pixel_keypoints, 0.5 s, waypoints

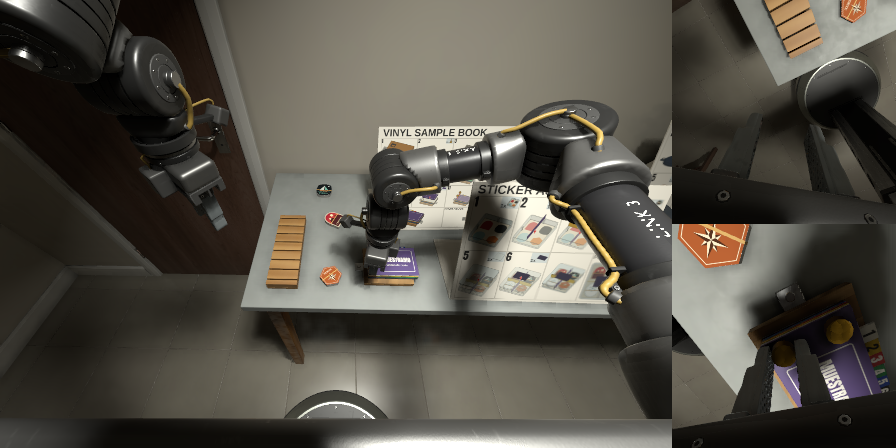R 98 108 656, 0 64 77, 26 -74 62, 21. L -209 -16 421, 0 65 76, 76 49 -42, 40. Base. Head 0 50. Camera 624, 0 -64 -77

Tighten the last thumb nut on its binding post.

R543519501535565512539557489 L339391499 B500500500
